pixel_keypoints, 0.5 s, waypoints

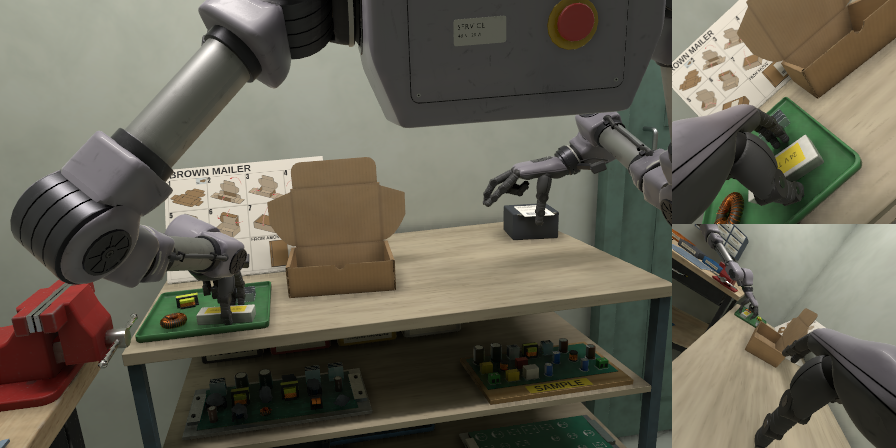R 388 -30 1074, -33 89 30, -93 -36 5, 96, tips 15 -12 123, 26 106 124, 5 106 126, -11 40 66, -27 38 60. L -206 172 983, 8 93 35, -3 35 -94, 59, tips 15 -10 124, 24 -84 126, 5 -84 125, -11 -40 66, -27 -37 59. Base. Camera 1268, -8 -97 -25

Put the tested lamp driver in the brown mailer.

R700401500t500500500i500500500m500500500r500499500l500499500 L387546499394638513400618487t500486500i499515500m500516500r500500499l500500500 B500500500
